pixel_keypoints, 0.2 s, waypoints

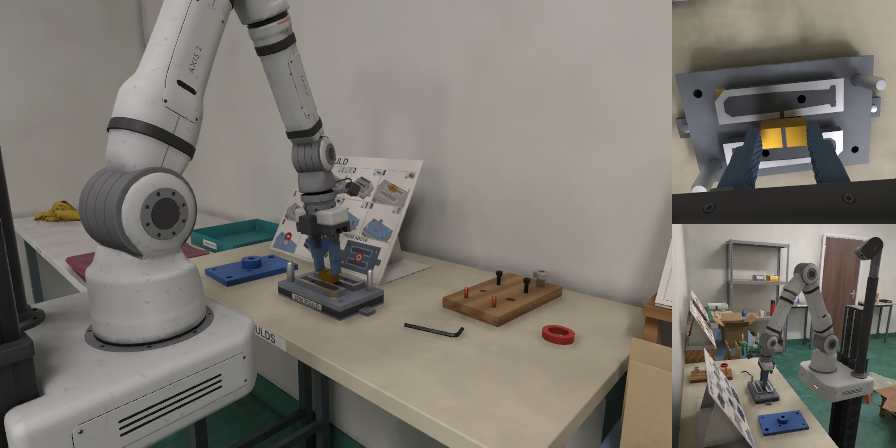R -17 86 909, 12 97 20, 67 7 -74, 39. Camera 344, -2 -98 -21

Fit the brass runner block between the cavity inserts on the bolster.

R487478507483563498499568506
